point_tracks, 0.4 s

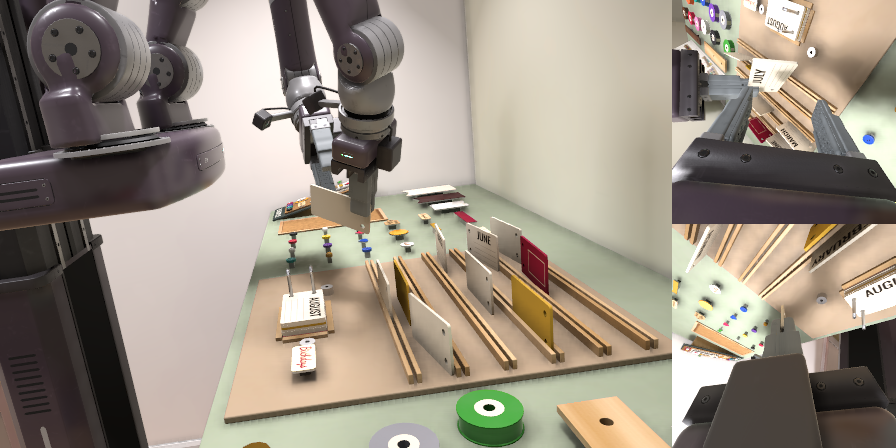R 38 -28 745, 0 77 64, -49 55 -67, 2. L -12 -72 834, 23 83 -51, -4 54 84, 70. Base. Camera 292, -12 -96 -23
0: (364.5, 129.0, 0.669)
1: (365.1, 199.3, 0.753)
2: (357.9, 207.6, 0.738)
10: (312.1, 123.0, 0.896)
11: (326.9, 194.1, 0.872)
12: (328.7, 159.6, 0.796)
base: (0.000, 0.000, 0.000)

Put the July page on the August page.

0: (355.3, 137.1, 0.658)
1: (354.8, 198.8, 0.754)
2: (351.8, 208.7, 0.740)
10: (312.7, 123.3, 0.895)
11: (327.2, 194.5, 0.871)
12: (328.7, 160.1, 0.795)
